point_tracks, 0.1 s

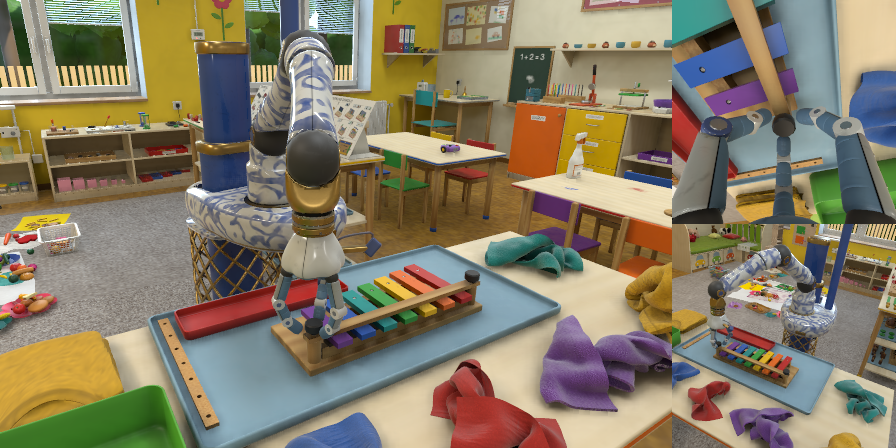R -34 149 705, -1 94 34, -27 33 -91, 33, tips 0 -25 146, 21 12 146, -22 12 147. Base. Camera 466, 1 -94 -34
0: (312.4, 248.2, 0.664)
1: (318.1, 312.5, 0.729)
2: (307.1, 330.7, 0.680)
3: (0.000, -0.025, 0.146)
4: (0.021, 0.012, 0.146)
5: (-0.022, 0.012, 0.147)
base: (0.000, 0.000, 0.000)

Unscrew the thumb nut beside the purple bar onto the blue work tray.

0: (312.2, 248.3, 0.664)
1: (325.0, 314.7, 0.723)
2: (299.5, 328.4, 0.686)
5: (-0.021, 0.012, 0.146)
